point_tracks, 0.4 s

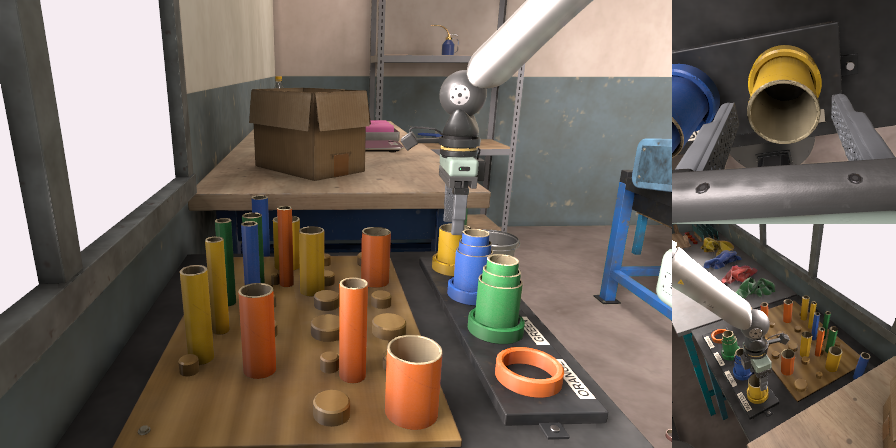R 213 -5 902, 0 96 29, 4 -29 96, 72. Base. Camera 363, 0 -95 -30
0: (457.5, 154.3, 0.868)
1: (457.4, 227.9, 0.859)
2: (448.2, 213.5, 0.946)
base: (0.000, 0.000, 0.000)

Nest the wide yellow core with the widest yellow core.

0: (418.8, 136.6, 0.863)
1: (412.8, 209.8, 0.858)
2: (409.1, 197.4, 0.940)
